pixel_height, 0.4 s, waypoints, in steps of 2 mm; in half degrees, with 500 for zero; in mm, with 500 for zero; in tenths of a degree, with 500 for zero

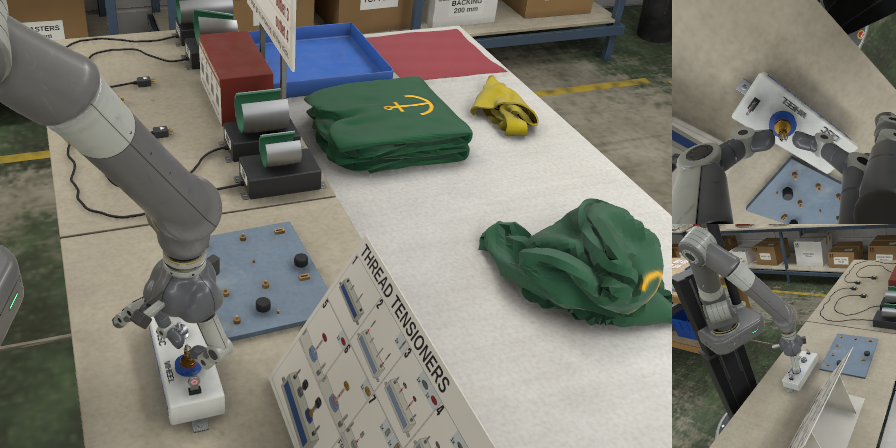R -185 919 916, -4 100 4, -80 -5 60, 20, tips 0 -23 157, 30 118 162, 0 21 160, -30 118 162. Base. Camera 1872, 3 59 81, 100 -5 0

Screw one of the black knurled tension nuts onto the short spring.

R184325502500500500501t500499500i500506495m500500500r500507495 B500500500
